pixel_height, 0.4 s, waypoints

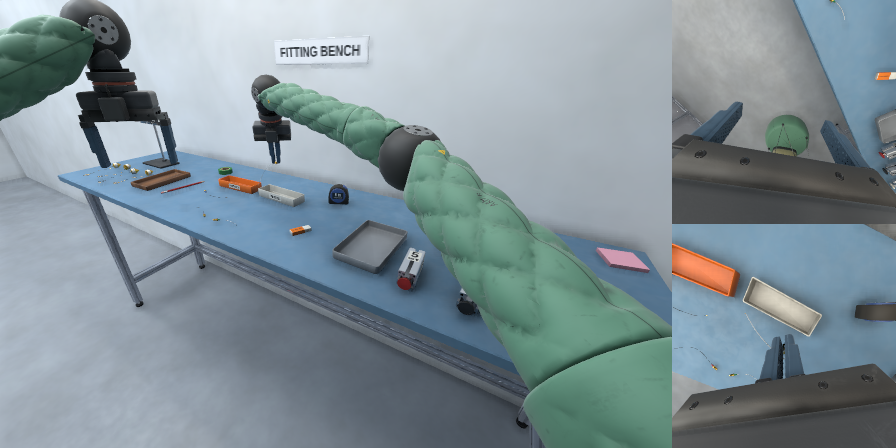R -197 257 919, -2 98 21, 99 0 10, 5. L -389 154 551, 0 100 0, 97 0 25, 110. Camera 420, 0 48 88, 100 0 0

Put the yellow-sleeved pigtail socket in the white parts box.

R285156163500502500499 L138158265500500500500
